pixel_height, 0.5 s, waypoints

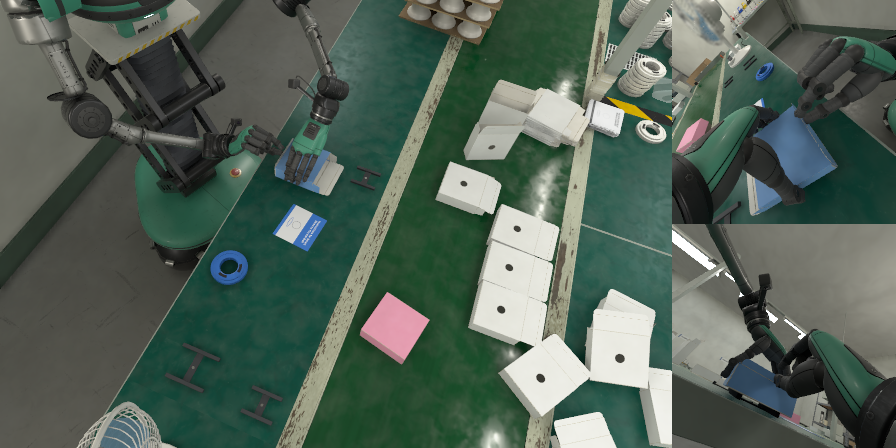R -92 978 800, 92 14 -36, 13 -99 -5, 1, tips 14 35 124, 16 57 125, 6 44 74, -10 40 66, -21 39 59. L -33 1009 780, -7 100 -4, 48 7 88, 96, tips 12 18 119, 20 -111 122, 5 -108 124, -13 -109 120, -28 -103 103. Base. Camera 1039, 5 86 50, 100 -6 0

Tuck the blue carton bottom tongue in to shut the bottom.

R277151048502501504499t500501500i500500500m500500500r500500501l500500500 L299162027501500498500t503498501i500509503m499502500r500500500l500499500 B500500500
